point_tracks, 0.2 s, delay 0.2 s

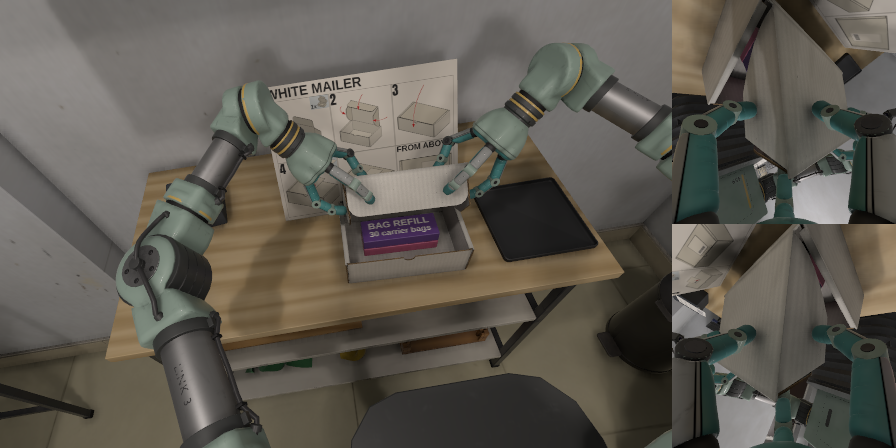R 218 -77 680, -57 68 46, 47 73 -50, 70, tips 0 -43 146, 37 22 146, -38 21 146. L 38 -55 682, 72 52 45, 29 -83 49, 69, tips 0 43 147, 36 -21 146, -38 -21 146. Base. Camera 695, -8 -59 -80
0: (502.0, 129.9, 0.625)
1: (437.1, 165.7, 0.702)
2: (467.6, 198.2, 0.658)
3: (0.000, -0.043, 0.146)
4: (0.037, 0.022, 0.146)
5: (-0.038, 0.021, 0.146)
10: (306.6, 154.5, 0.628)
11: (361.4, 175.2, 0.704)
12: (349.0, 212.7, 0.661)
13: (0.000, 0.043, 0.147)
14: (0.036, -0.021, 0.146)
15: (-0.038, -0.021, 0.146)
base: (0.000, 0.000, 0.000)

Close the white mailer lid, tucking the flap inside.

0: (506.6, 154.7, 0.619)
1: (438.4, 181.2, 0.699)
2: (466.9, 217.6, 0.672)
4: (0.037, 0.020, 0.147)
5: (-0.036, 0.019, 0.147)
10: (308.4, 179.2, 0.623)
11: (363.9, 189.7, 0.701)
12: (350.6, 231.4, 0.675)
14: (0.037, -0.022, 0.146)
15: (-0.036, -0.018, 0.146)
